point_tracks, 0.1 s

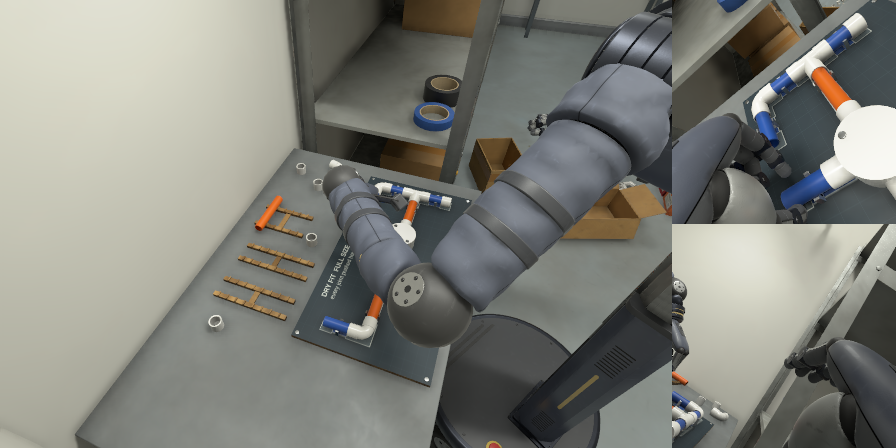R 473 -171 897, -85 27 45, -51 -63 -59, 96, tips 15 -12 123, 21 106 124, 4 106 125, -13 107 122, -28 104 102. L 68 -4 898, 2 68 73, -36 69 -63, 16, tips 15 -25 124, 15 -68 126, 6 -43 74, -10 -40 66, -21 -39 60. Camera 700, -1 -68 -73
0: (600.5, 129.1, 0.843)
1: (545.1, 166.7, 0.931)
2: (534.9, 129.4, 0.863)
3: (0.015, -0.012, 0.123)
4: (0.021, 0.106, 0.124)
5: (0.004, 0.106, 0.125)
6: (-0.013, 0.107, 0.122)
7: (-0.028, 0.104, 0.102)
10: (366.2, 181.9, 0.810)
11: (361.9, 226.7, 0.887)
12: (366.7, 216.0, 0.909)
13: (0.015, -0.025, 0.124)
14: (0.015, -0.068, 0.126)
15: (0.006, -0.043, 0.074)
16: (-0.010, -0.040, 0.066)
17: (-0.021, -0.039, 0.060)

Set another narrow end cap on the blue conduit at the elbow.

0: (600.5, 129.1, 0.843)
1: (545.1, 166.7, 0.931)
2: (534.9, 129.4, 0.864)
10: (366.3, 181.8, 0.810)
11: (361.9, 226.6, 0.887)
12: (366.7, 216.0, 0.909)
17: (-0.021, -0.039, 0.059)
